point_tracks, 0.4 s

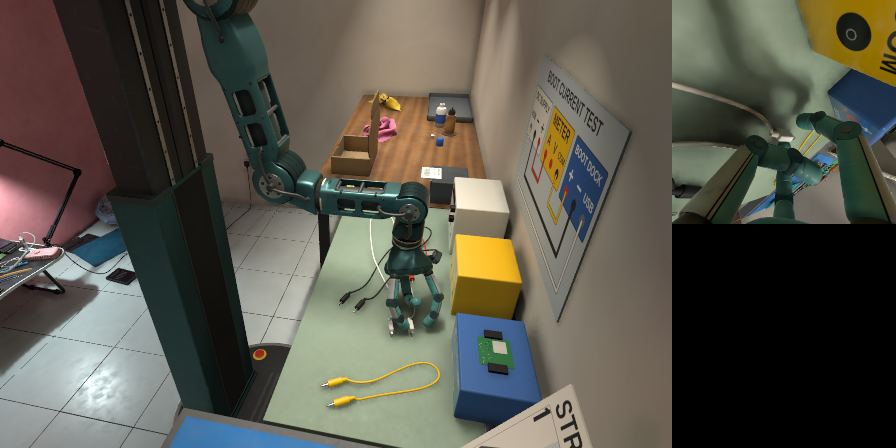R 158 195 831, 10 99 -6, 11 -7 -99, 37, tips 0 29 107, 22 13 152, -22 13 152. Base. Camera 629, -2 -84 -54
0: (406.4, 259.9, 0.838)
1: (408.9, 316.7, 0.859)
2: (417.3, 321.2, 0.802)
3: (0.000, 0.029, 0.107)
4: (0.022, 0.013, 0.152)
5: (-0.022, 0.013, 0.152)
base: (0.000, 0.000, 0.000)

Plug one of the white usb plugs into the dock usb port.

0: (414.7, 258.9, 0.838)
1: (417.0, 315.7, 0.859)
2: (426.0, 320.2, 0.802)
4: (0.022, 0.013, 0.153)
5: (-0.022, 0.013, 0.153)
